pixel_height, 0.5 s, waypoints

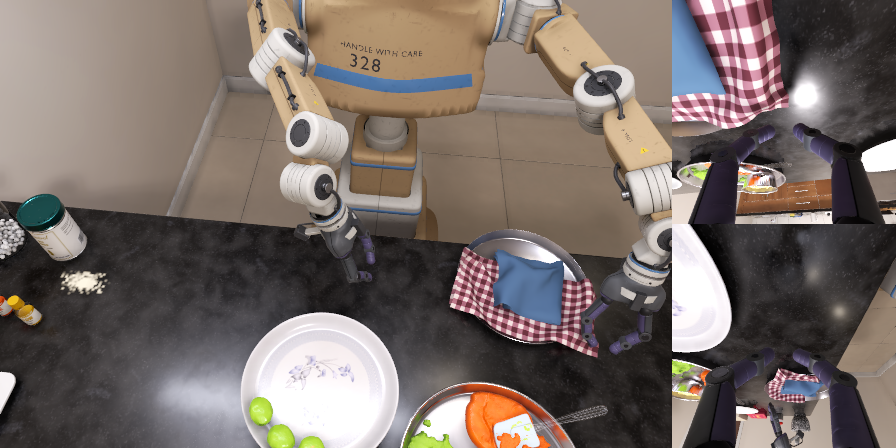R 57 777 467, 43 90 -9, 22 -1 98, 21, tips 0 -19 146, 0 18 147. L 473 816 332, -13 91 -40, 94 -1 -33, 20, tips 0 19 146, 0 -18 146. Camera 867, 0 81 59, 100 0 0

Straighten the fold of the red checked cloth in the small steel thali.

R367266090500500500499i500501500 L594342041504500500501t500500500i500500500
